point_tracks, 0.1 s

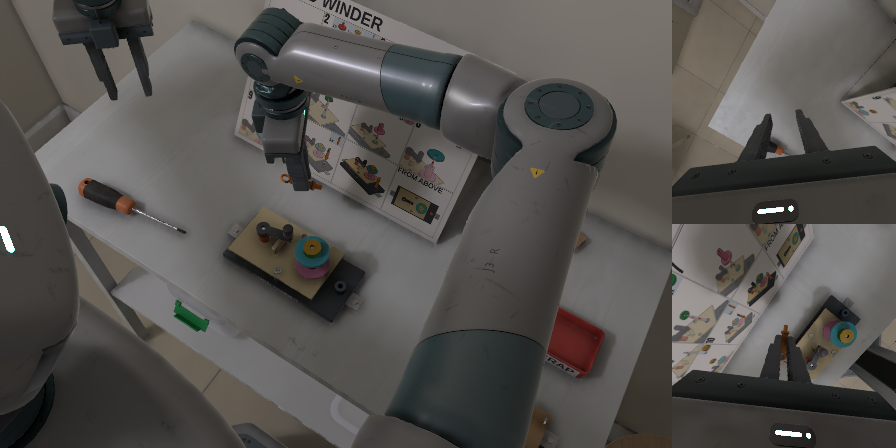R -53 -71 920, 9 53 84, -8 84 -53, 11. L -340 -224 981, -3 53 85, 98 -15 13, 44. Base. Camera 850, 3 -53 -85
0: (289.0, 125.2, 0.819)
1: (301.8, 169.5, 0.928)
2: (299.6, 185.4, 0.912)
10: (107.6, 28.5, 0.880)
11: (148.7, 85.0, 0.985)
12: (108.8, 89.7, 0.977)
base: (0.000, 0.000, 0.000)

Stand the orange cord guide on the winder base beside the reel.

0: (343.6, 135.5, 0.763)
1: (314.6, 181.0, 0.864)
2: (314.2, 192.2, 0.854)
10: (107.7, 28.6, 0.880)
11: (148.8, 85.1, 0.985)
12: (109.0, 89.8, 0.977)
